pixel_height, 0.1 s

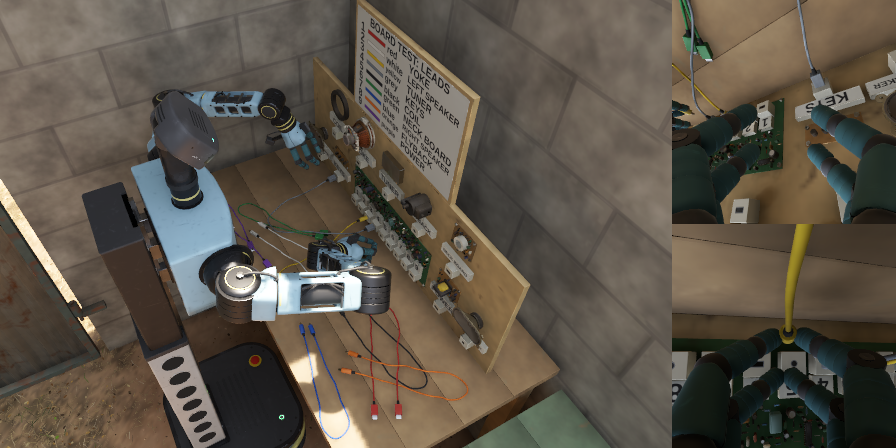R 97 1262 1021, 64 53 55, -65 0 76, 8, tips 18 -9 132, 19 15 132, -19 6 130, -19 -7 130. L -76 1121 1266, 48 88 -2, 4 0 100, 41, tips 18 28 131, 19 -28 131, -19 -28 131, -19 28 131. Base. Camera 1318, 0 75 66, 100 0 0

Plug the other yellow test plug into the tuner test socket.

R368247059500500500492t500505498i500490496m500496498r500504498 L311156197500500500501t500500499i500500500m500500500r500501500 B500500500
